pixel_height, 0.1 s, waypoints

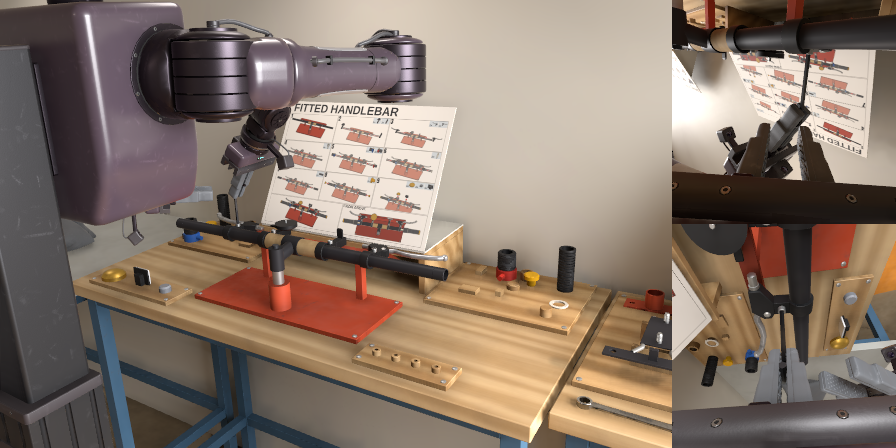R -227 347 1279, -43 85 31, -59 0 -81, 5. L -284 341 1249, 97 9 24, -24 0 97, 26. Base. Camera 545, -2 32 95, 100 5 0

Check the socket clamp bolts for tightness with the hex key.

R236190197500517500496 L206193203500499501500 B500500500
